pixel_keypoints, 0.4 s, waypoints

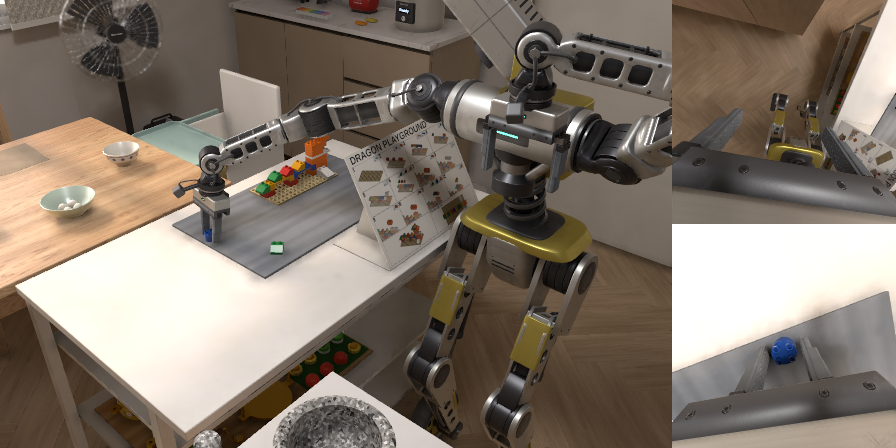R -332 26 1698, -9 89 44, -64 -39 66, 44. L 301 -84 1052, 1 85 52, -72 -35 59, 110. Base. Camera 924, -1 -85 -52

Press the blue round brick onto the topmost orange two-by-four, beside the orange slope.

R375451500377515508373510492 B500500500
